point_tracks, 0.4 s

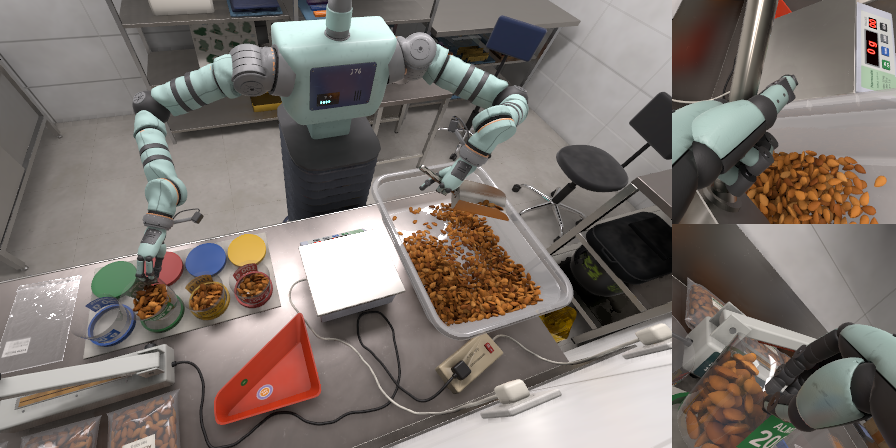R -438 124 742, -14 89 44, -10 43 -90, 0, tips 13 39 103, 18 51 105, 3 52 105. L 273 -84 809, -8 37 93, 53 -77 35, 0, tips 58 -77 68, 19 -38 48, 5 -37 45. Base. Camera 838, 7 -56 -82
0: (148.0, 230.9, 0.689)
1: (157.1, 272.0, 0.751)
2: (151.9, 276.7, 0.733)
3: (0.013, 0.039, 0.103)
4: (0.018, 0.051, 0.105)
5: (0.003, 0.052, 0.105)
10: (459.1, 167.1, 0.698)
11: (439.9, 188.7, 0.813)
12: (436.8, 194.2, 0.806)
13: (0.058, -0.077, 0.068)
14: (0.019, -0.038, 0.048)
15: (0.005, -0.037, 0.045)
base: (0.000, 0.000, 0.000)

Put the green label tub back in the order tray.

0: (148.6, 237.2, 0.702)
1: (159.5, 277.7, 0.762)
2: (154.3, 282.5, 0.744)
3: (0.016, 0.054, 0.096)
4: (0.017, 0.039, 0.100)
5: (0.004, 0.045, 0.102)
10: (459.1, 166.7, 0.698)
11: (440.0, 188.5, 0.813)
12: (436.9, 194.0, 0.806)
13: (0.054, -0.080, 0.067)
14: (0.019, -0.040, 0.047)
15: (0.005, -0.039, 0.044)
